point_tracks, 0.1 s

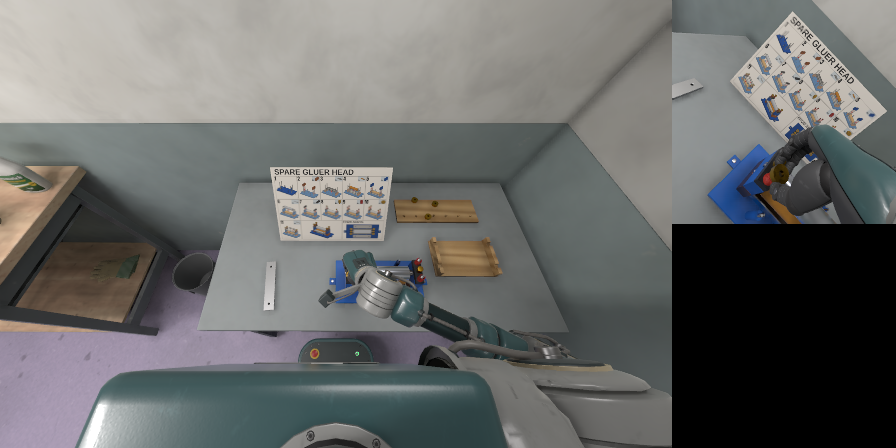R 45 147 649, 1 51 86, -23 -84 50, 17, tips 15 30 124, 23 64 125, 6 61 124, -10 43 56, -22 42 51. Base. Head 0 60. Camera 796, 0 -51 -86
0: (353.3, 258.4, 0.546)
1: (352.4, 280.0, 0.640)
2: (349.0, 267.8, 0.658)
3: (0.015, 0.030, 0.124)
4: (0.023, 0.064, 0.125)
5: (0.006, 0.061, 0.124)
6: (-0.010, 0.043, 0.056)
7: (-0.022, 0.042, 0.051)
base: (0.000, 0.000, 0.000)
head: (-0.001, 1.040)

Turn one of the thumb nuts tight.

0: (352.4, 258.1, 0.546)
1: (349.7, 277.4, 0.644)
2: (349.8, 269.8, 0.655)
3: (0.019, 0.039, 0.122)
4: (0.023, 0.061, 0.124)
5: (0.006, 0.059, 0.123)
7: (-0.021, 0.042, 0.051)
